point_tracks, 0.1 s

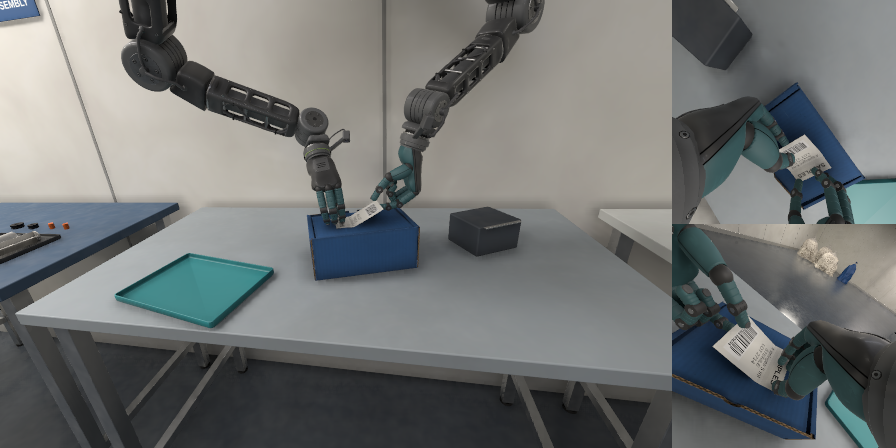R 5 -21 727, 19 91 37, 12 35 -93, 25, tips 15 26 124, 21 67 126, 4 66 125, -12 68 122. L 101 -52 711, -80 59 13, -59 -72 -36, 4, tips 15 -32 124, 16 -59 124, 6 -43 74, -10 -41 66. Base. Camera 366, -6 -93 -37
0: (326.5, 163.9, 0.682)
1: (335.9, 211.0, 0.748)
2: (338.2, 217.4, 0.706)
3: (0.015, 0.026, 0.124)
4: (0.021, 0.067, 0.126)
5: (0.004, 0.066, 0.125)
6: (-0.012, 0.068, 0.122)
10: (422.9, 168.3, 0.695)
11: (376.1, 196.2, 0.707)
12: (381.9, 204.3, 0.715)
13: (0.015, -0.032, 0.124)
14: (0.016, -0.059, 0.124)
15: (0.006, -0.043, 0.074)
16: (-0.010, -0.041, 0.066)
base: (0.000, 0.000, 0.000)

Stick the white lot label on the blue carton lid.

0: (325.3, 166.6, 0.684)
1: (334.4, 213.0, 0.752)
2: (336.9, 220.2, 0.706)
4: (0.021, 0.068, 0.126)
5: (0.003, 0.075, 0.129)
10: (422.7, 167.7, 0.693)
11: (376.4, 196.9, 0.706)
12: (382.3, 204.6, 0.715)
14: (0.016, -0.058, 0.124)
16: (-0.010, -0.041, 0.065)
